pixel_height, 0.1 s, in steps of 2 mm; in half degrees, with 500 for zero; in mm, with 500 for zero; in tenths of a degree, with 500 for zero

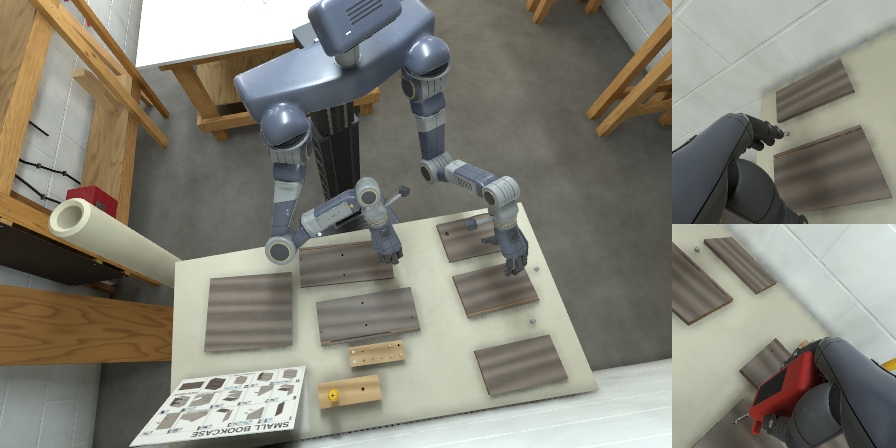R 89 1054 364, 5 100 0, 41 -2 -91, 35, tips 17 23 124, 22 72 126, 4 74 125, -12 64 121, -28 68 109. L 400 1031 325, 0 100 0, -48 0 88, 96, tips 15 12 123, 21 -106 124, 4 -106 125, -13 -107 122, -28 -104 102. Base. Camera 2031, -7 91 40, 100 8 0

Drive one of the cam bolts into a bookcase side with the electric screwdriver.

R389249485500501500485t508550474i498469488m500480493r500500500l500501500 L496255500
